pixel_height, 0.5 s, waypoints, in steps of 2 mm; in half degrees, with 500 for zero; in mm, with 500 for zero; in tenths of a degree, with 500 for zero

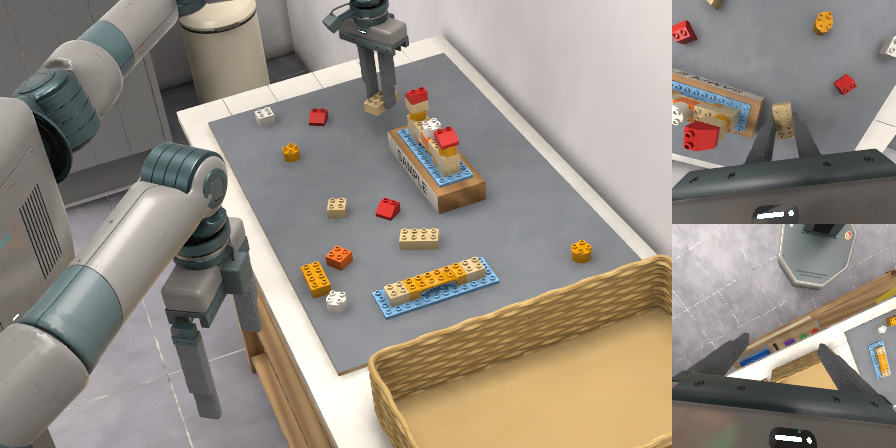R -235 892 915, 0 100 0, 27 0 96, 128. L -54 1101 1794, 1 100 1, -73 0 69, 30. Base. Camera 1931, -8 61 79, 99 13 0

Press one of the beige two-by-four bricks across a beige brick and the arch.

R230362519500500500500 L350164417499525501470 B500500500
